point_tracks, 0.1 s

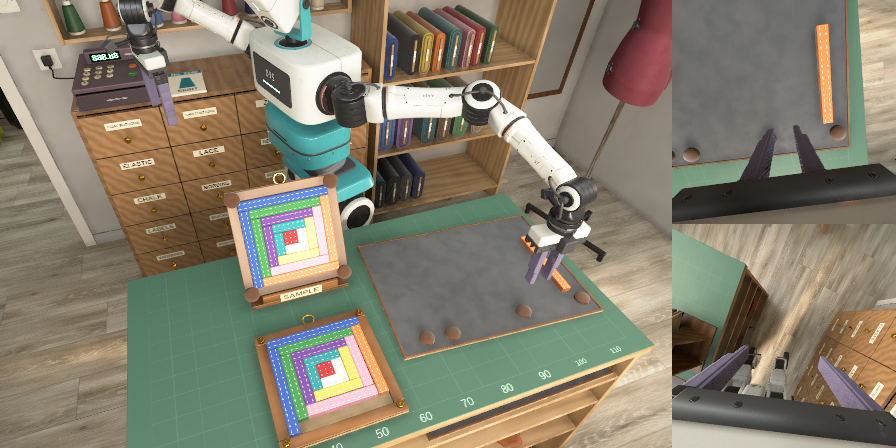R -472 -311 1223, 0 74 67, -57 -55 61, 128. L 506 129 1116, 0 74 67, 96 -18 20, 35. Base. Camera 939, 0 -74 -68
0: (150.1, 66.5, 1.142)
1: (171.9, 120.4, 1.178)
2: (153.7, 98.9, 1.268)
10: (553.5, 240.2, 1.035)
11: (547.1, 272.3, 1.122)
12: (528.1, 276.8, 1.111)
base: (0.000, 0.000, 0.000)

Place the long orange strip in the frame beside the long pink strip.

0: (150.2, 66.6, 1.142)
1: (171.9, 120.5, 1.178)
2: (153.7, 99.0, 1.268)
10: (561.6, 229.1, 1.066)
11: (554.9, 260.9, 1.153)
12: (536.4, 265.1, 1.143)
